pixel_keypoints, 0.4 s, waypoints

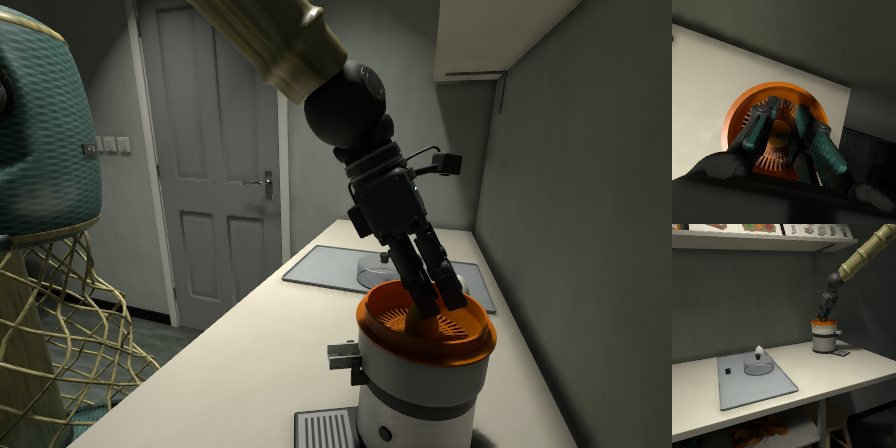R 116 76 345, 46 88 11, -25 25 -94, 25. Base. Camera 1233, 2 -96 -26

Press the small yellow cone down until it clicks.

R560408493604537494608557506 B500500501
